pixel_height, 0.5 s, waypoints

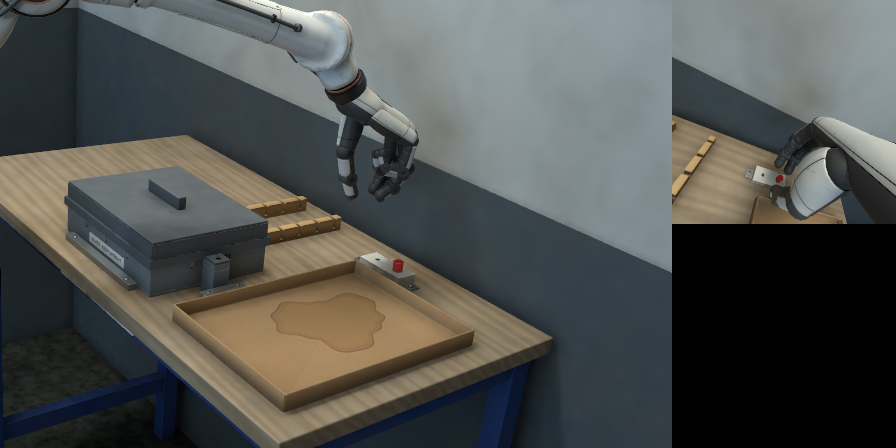R 113 532 1488, -3 100 5, 89 0 45, 28, tips 21 42 177, 33 91 178, 9 91 178, -14 58 94, -30 55 84. Base. Camera 690, 4 38 93, 99 -12 0

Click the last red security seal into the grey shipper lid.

R402222110502512499501t500500500i500499500m500500500r500500500l500500500 B500501500
